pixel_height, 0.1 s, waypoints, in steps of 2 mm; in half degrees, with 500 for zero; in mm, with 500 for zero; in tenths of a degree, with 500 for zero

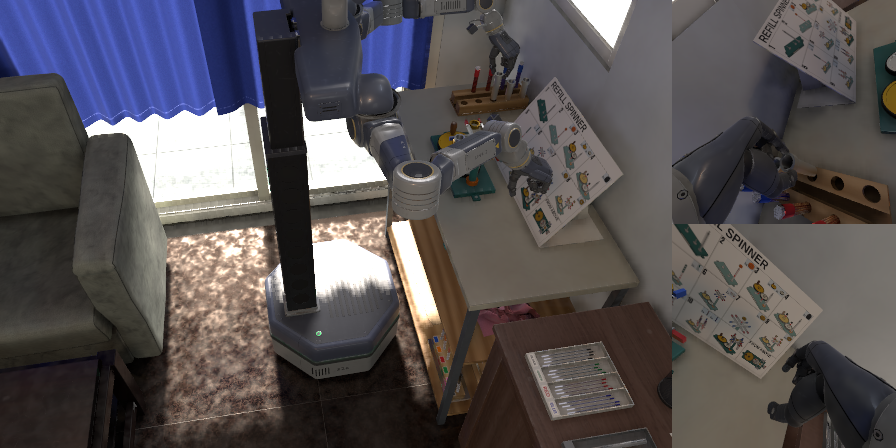R 465 1046 1025, 0 100 0, 99 0 17, 33, tips 15 14 124, 15 79 125, 7 44 74, -10 40 66, -22 40 60. L 528 1115 1636, 0 100 0, -75 0 66, 13, tips 15 -25 124, 16 -63 125, 6 -44 68, -10 -40 60, -21 -39 54. Base. Camera 2069, -1 75 66, 100 2 0

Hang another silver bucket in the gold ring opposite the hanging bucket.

R525189511501499500499t500500500i500500500m500500500r500500499l500500500 L503072502500501501487t502481494i502518493m500500497r500499498l500499498 B500500500
